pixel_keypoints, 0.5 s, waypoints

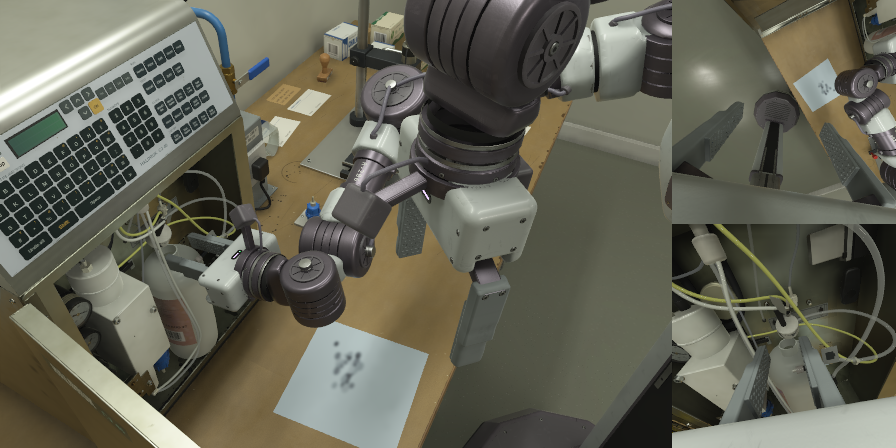R -221 38 780, -86 -19 48, 49 -60 63, 38. L 82 55 448, -1 72 70, -28 -67 69, 104. Camera 817, 1 -72 -70

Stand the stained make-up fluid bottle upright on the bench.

R411569498333561501360523500 L620430501
